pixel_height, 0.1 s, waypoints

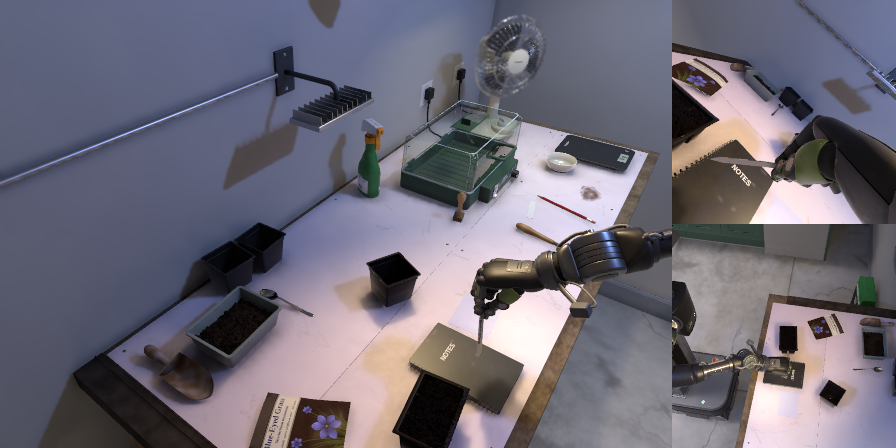R 261 632 624, -23 97 3, -88 -23 43, 0, tips 16 42 114, 21 53 110, 6 50 62, -12 47 57, -26 44 52. Camera 759, 0 58 81, 100 0 0

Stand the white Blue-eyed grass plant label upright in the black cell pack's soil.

R475312152536493496500t502508498i501494498m500500500r500500500l500501500
